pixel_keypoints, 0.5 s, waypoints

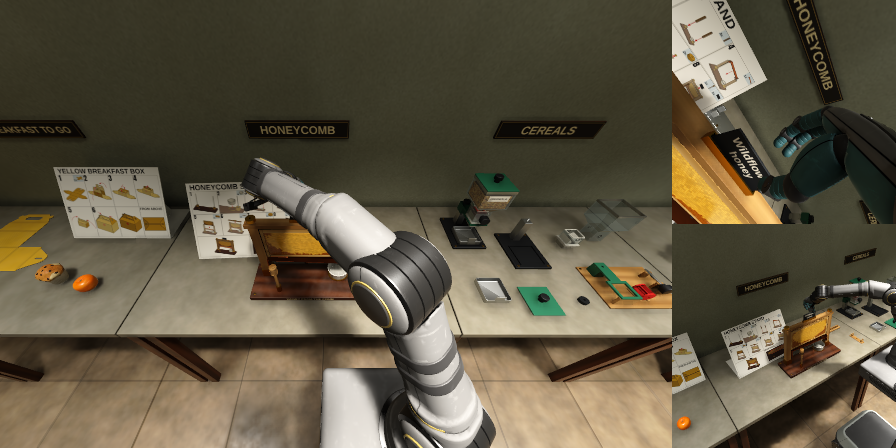R -89 -55 658, 33 58 74, -2 -78 62, 34, tips 12 16 105, 20 63 105, 5 63 105. Base. Head 0 45. Camera 784, 0 -71 -71

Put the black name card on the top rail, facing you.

R508418404510490428507442456t500474499i500526499m500527500 B500500500 E500500
